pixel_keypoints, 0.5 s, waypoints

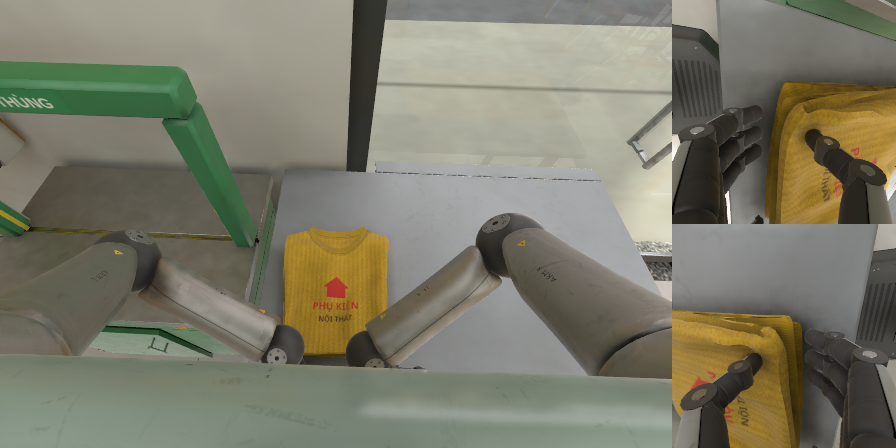R 92 316 735, 1 15 99, -1 99 -15, 44, tips 0 -32 145, 23 29 147, 0 29 147, -23 29 147. L -100 316 732, 1 14 99, 1 -99 14, 43, tips 0 31 145, 23 -30 147, 0 -30 147, -23 -30 147. Base. Head 2 58. Camera 848, 0 -53 -85

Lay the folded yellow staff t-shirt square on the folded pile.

R547702438540664449540707442t500499500i500502500m500502500r500502500 L447705440456663452456712442t500502500i500499500m500499500r500499500 B500500500
